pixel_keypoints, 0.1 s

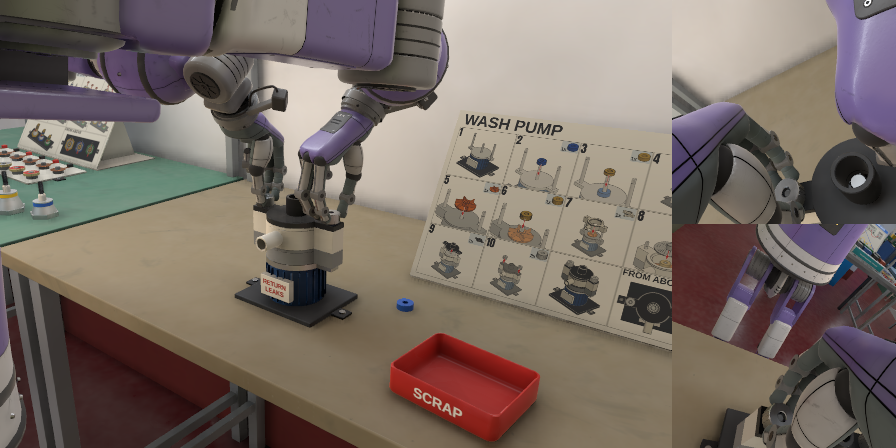R -6 -19 828, -3 94 34, -80 18 -58, 17, tips 16 30 124, 23 62 125, 6 63 125, -10 43 55. L -107 -45 896, -2 94 34, -28 32 -90, 18, tips 15 -30 124, 24 -62 125, 6 -63 125, -11 -43 55. Base. Camera 416, 3 -94 -33

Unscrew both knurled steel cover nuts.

R495352501499476495487481505t496512496i499495498m500494498r500500500 L427336502425456509431450494t500488497i499506498m500506498r500500500 B500500500
